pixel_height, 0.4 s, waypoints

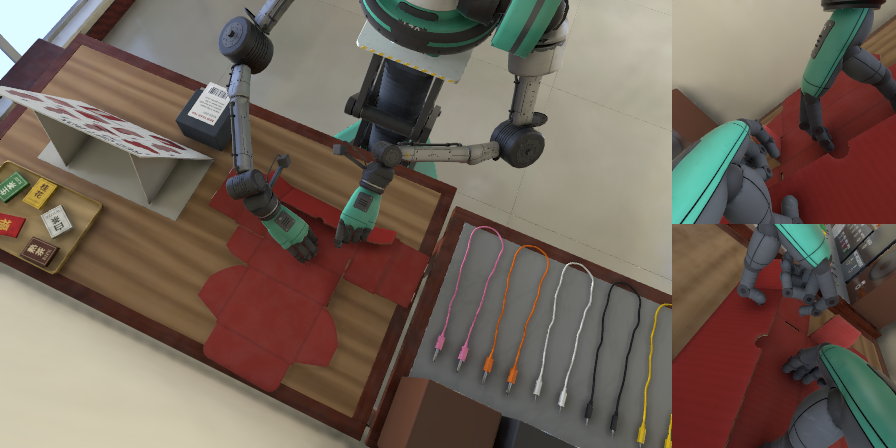R -67 959 305, 0 100 -1, 82 -1 -57, 86, tips 15 -4 124, 20 97 126, 2 97 124, -12 97 122, -28 96 106. L 48 930 300, -18 92 -34, 39 38 84, 29, tips 16 -17 106, 16 -78 107, 6 -44 74, -10 -40 66, -22 -39 59. Base. Camera 975, 3 94 34, 100 -3 0

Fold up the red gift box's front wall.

R296237000503499500497t500503501i501498500m502501502r500500500l500501499 L344240033499500499504t496504501i500500500m500500500r500500500l500500500 B500500500
